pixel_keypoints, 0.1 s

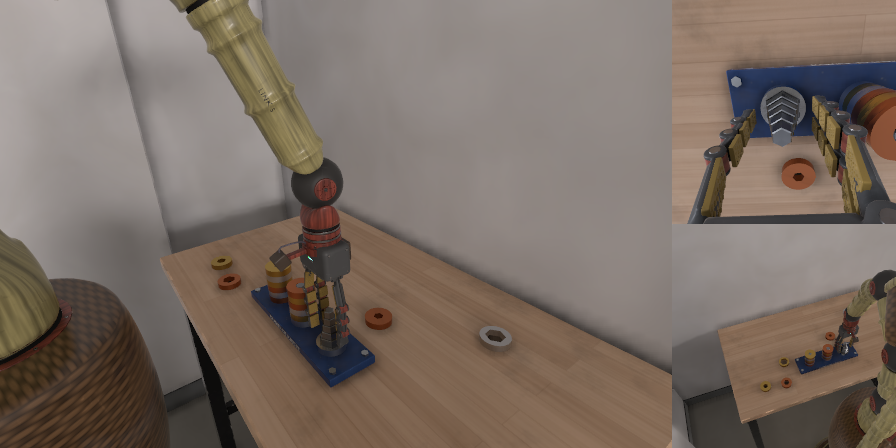R -11 188 726, 7 91 40, -55 -30 78, 66. Base. Camera 533, -6 -91 -41

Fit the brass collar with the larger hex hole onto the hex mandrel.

R485529484504635478476599490
